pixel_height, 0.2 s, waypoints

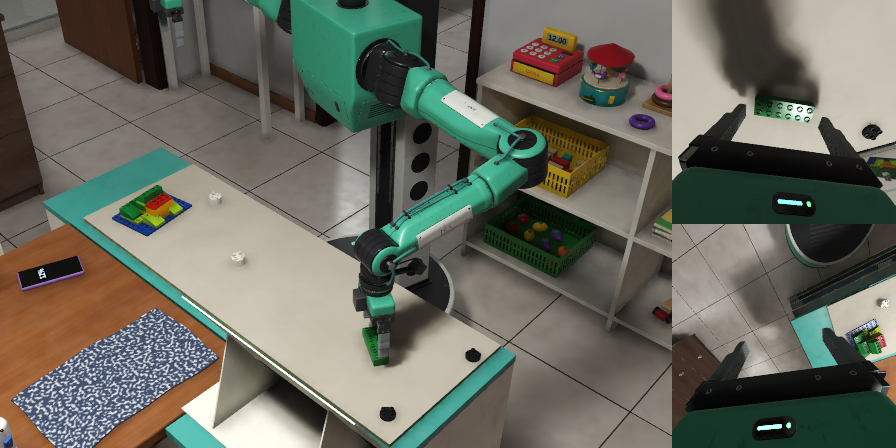R -458 899 2110, 1 100 0, 51 0 -86, 110. L 70 1165 1214, 0 100 1, 22 0 -98, 109. Base. Camera 1224, -1 59 81, 100 1 0

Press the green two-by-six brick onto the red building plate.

R171034325500500501500 L374336044499499500500 B500499500
